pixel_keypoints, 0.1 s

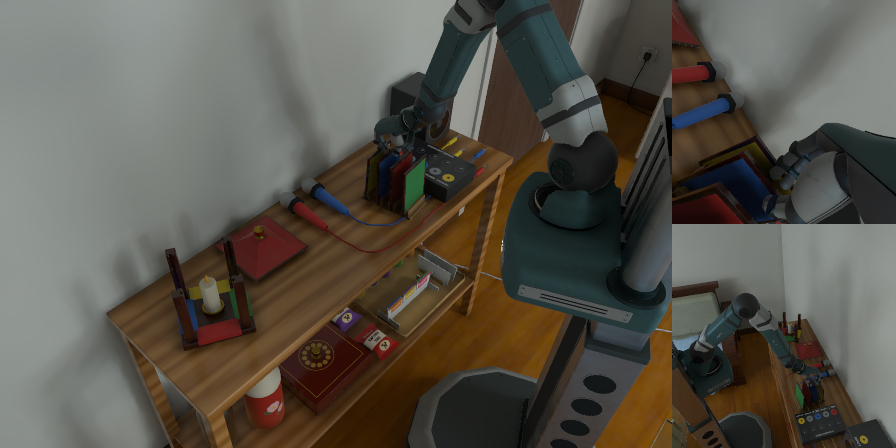R 146 -199 1517, 13 54 83, -79 -45 41, 17, tips 15 31 124, 24 63 126, 6 62 125. Camera 1052, -1 -73 -68

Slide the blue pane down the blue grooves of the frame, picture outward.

R551348503560398502547387504t500500500i500500499m500500500
